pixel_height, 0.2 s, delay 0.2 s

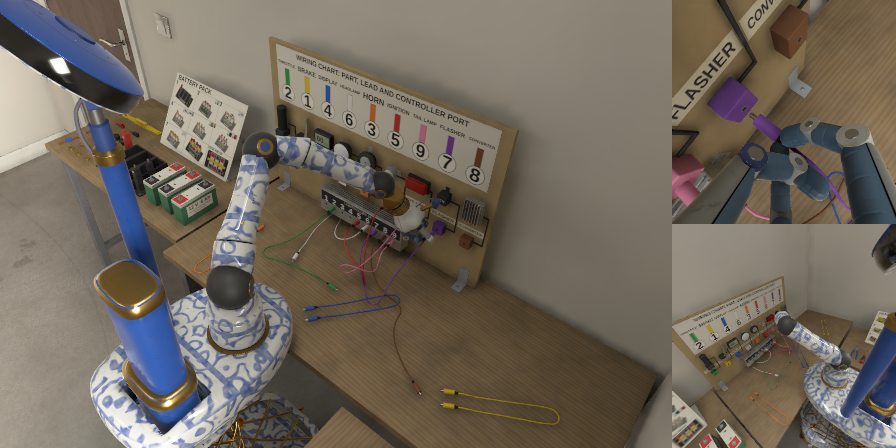R 275 1061 1143, 59 80 4, -45 37 -81, 14, tips 0 28 102, 9 0 133, -9 0 133. Base. Camera 1236, 0 66 75, 100 -1 0

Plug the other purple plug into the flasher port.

R429236173498502502486t500500499i487499492m513499492 B500500500
